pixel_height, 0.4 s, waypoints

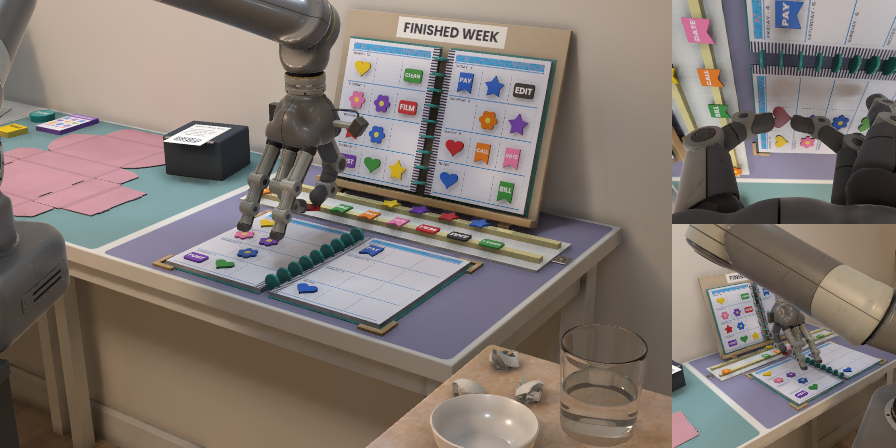R -54 534 1442, -1 100 -1, -59 -1 -81, 19, tips 0 -24 158, 30 110 168, 0 18 160, -30 110 168. Base. Camera 589, -1 36 93, 100 2 0

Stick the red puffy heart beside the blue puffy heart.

R322239051499500501485t500502499i500501500m500497499r500500500 B500500500
